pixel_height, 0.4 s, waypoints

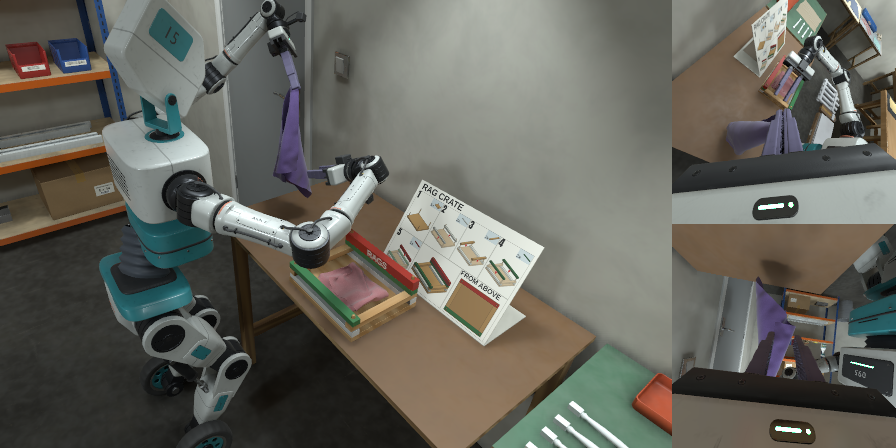R -30 664 1272, -60 41 69, -76 0 -65, 36. L -106 454 1436, 32 71 -63, -24 -59 -77, 2. Base. Camera 941, 2 56 83, 100 -4 0

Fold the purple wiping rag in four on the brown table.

R314171278500492499500 L292085487500503500501 B500500500
